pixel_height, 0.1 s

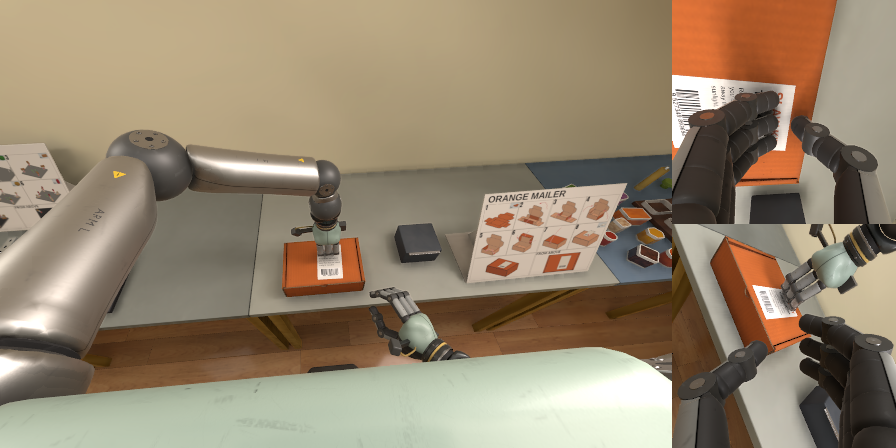R 101 589 188, -58 34 74, 29 -76 58, 28, tips 0 -24 145, 23 22 146, 0 22 147, -23 21 146. L -28 666 397, -1 99 12, -10 -12 99, 11, tips 0 16 145, 23 -13 147, 0 -13 147, -23 -13 147. Base. Head -5 54. Camera 763, 0 81 58, 100 0 0

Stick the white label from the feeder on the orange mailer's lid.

R377302173500500500499t500500500i500500500m500500500r500500500 L326242098501500500501t500500500i500500500m500500500r500500500 B500500500
